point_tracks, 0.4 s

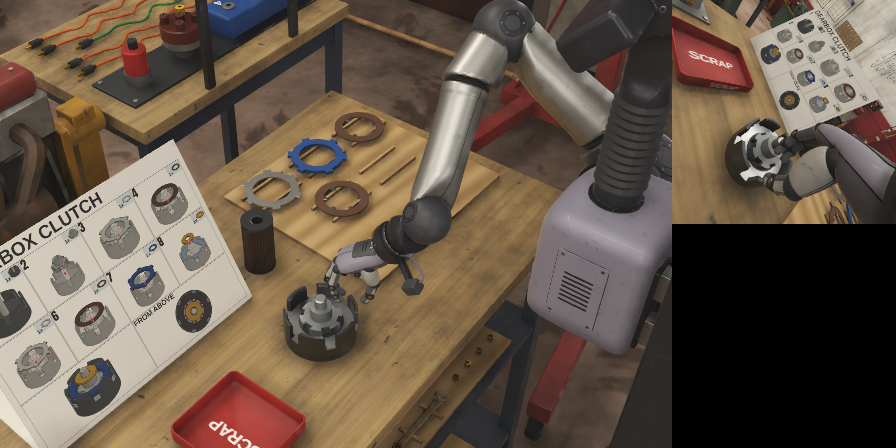R 26 111 1357, -2 71 70, -98 -16 14, 24, tips 13 21 104, 20 58 105, 5 58 105, -8 34 53. Base. Camera 1938, 0 -74 -67
0: (354.7, 240.8, 1.273)
1: (365.8, 297.3, 1.354)
2: (337.9, 292.4, 1.360)
3: (0.013, 0.021, 0.104)
4: (0.020, 0.058, 0.105)
5: (0.005, 0.058, 0.105)
6: (-0.008, 0.034, 0.053)
base: (0.000, 0.000, 0.000)

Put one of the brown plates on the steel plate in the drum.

0: (354.9, 238.8, 1.271)
1: (367.3, 295.7, 1.352)
2: (336.9, 290.4, 1.358)
3: (0.013, 0.016, 0.106)
4: (0.019, 0.064, 0.107)
5: (0.005, 0.055, 0.104)
6: (-0.008, 0.034, 0.055)
